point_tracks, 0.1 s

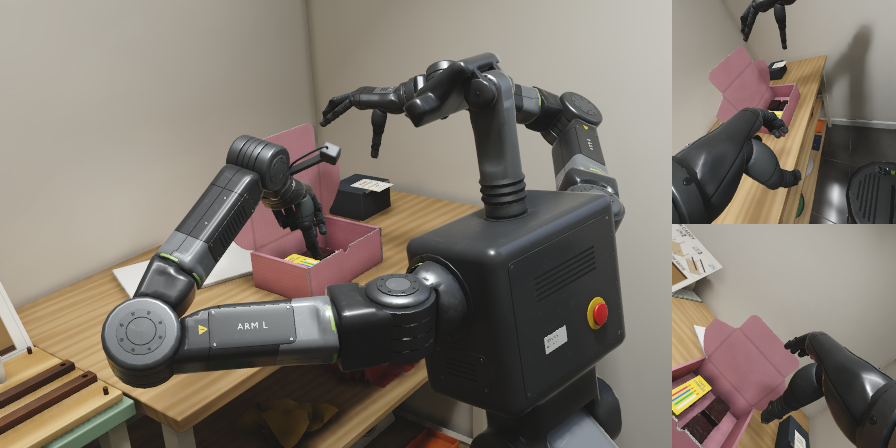R 29 -173 1531, -41 68 61, -83 -55 6, 96, tips 15 -12 123, 21 106 124, 4 106 125, -13 107 122, -28 104 102. L -32 26 1281, 33 85 42, -1 45 -89, 61, tips 15 -8 124, 23 -85 125, 6 -85 125, -10 -40 66, -22 -39 60. Base. Camera 701, -8 -93 -37
0: (376.3, 87.9, 1.457)
1: (374.0, 151.5, 1.528)
2: (325.1, 119.5, 1.534)
3: (0.015, -0.012, 0.123)
4: (0.021, 0.106, 0.124)
5: (0.004, 0.106, 0.125)
6: (-0.013, 0.107, 0.122)
7: (-0.028, 0.104, 0.102)
10: (289.9, 175.5, 1.230)
11: (314.5, 250.7, 1.244)
12: (316.2, 227.6, 1.317)
13: (0.015, -0.008, 0.124)
14: (0.023, -0.085, 0.125)
15: (0.006, -0.085, 0.125)
16: (-0.010, -0.040, 0.066)
17: (-0.022, -0.039, 0.060)
base: (0.000, 0.000, 0.000)

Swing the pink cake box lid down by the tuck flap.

0: (377.2, 91.2, 1.462)
1: (379.3, 158.0, 1.517)
2: (329.9, 128.8, 1.539)
10: (290.1, 175.8, 1.229)
11: (314.7, 251.0, 1.244)
12: (316.3, 227.9, 1.316)
13: (0.015, -0.009, 0.124)
14: (0.023, -0.084, 0.125)
15: (0.006, -0.084, 0.125)
16: (-0.010, -0.041, 0.065)
17: (-0.021, -0.039, 0.059)
